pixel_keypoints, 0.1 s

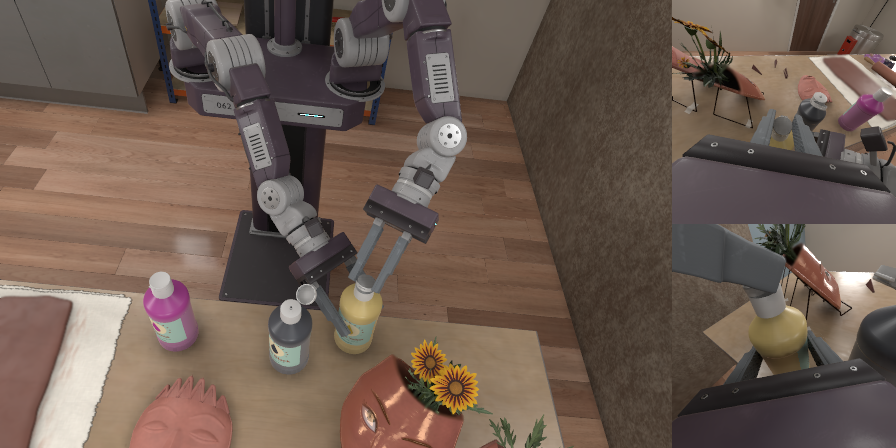R 43 165 845, 55 83 -6, -75 45 -48, 71. L 49 89 763, -47 88 -6, -85 -44 28, 30. Camera 836, 9 -64 -76

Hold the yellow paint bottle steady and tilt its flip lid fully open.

R485552500537618497505655504 L566476500519562500544582502
